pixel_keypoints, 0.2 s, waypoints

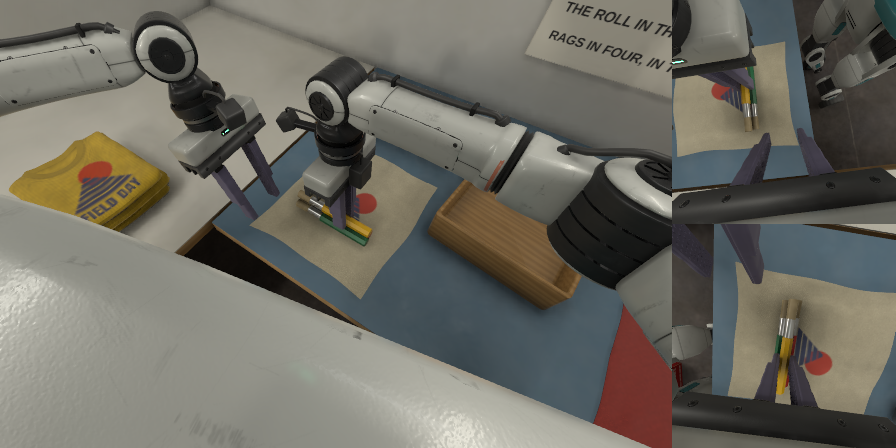R 14 -13 570, 4 55 83, 57 -70 43, 17. L -134 -42 536, 23 61 76, -56 72 -42, 49. Base. Head 22 58. Camera 509, 0 -53 -85

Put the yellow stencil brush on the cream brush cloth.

R505423498499501494514474504 L391382501412484499437444501 B500500500
